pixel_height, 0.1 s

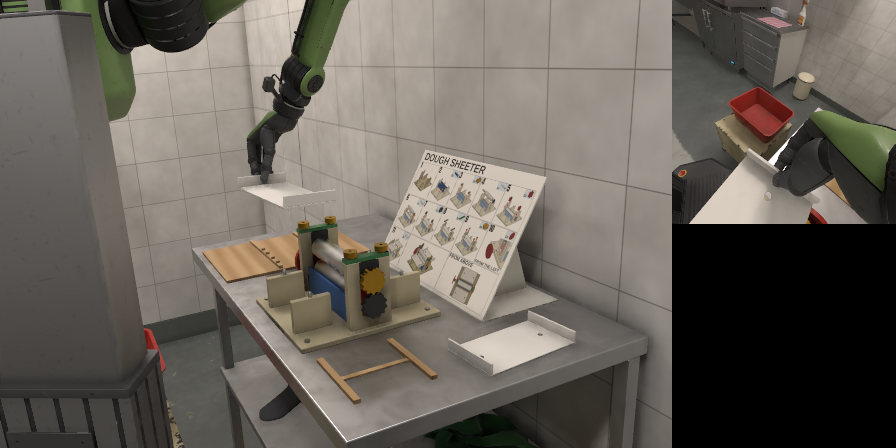R -170 251 1234, -10 94 -33, -69 17 70, 0, tips 15 38 124, 20 52 125, 5 50 125, -13 48 122. Base. Camera 533, -2 28 96, 100 6 0

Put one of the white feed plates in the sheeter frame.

R260175283500500500500t502532485i499485493m500492495r501497498 B499500480
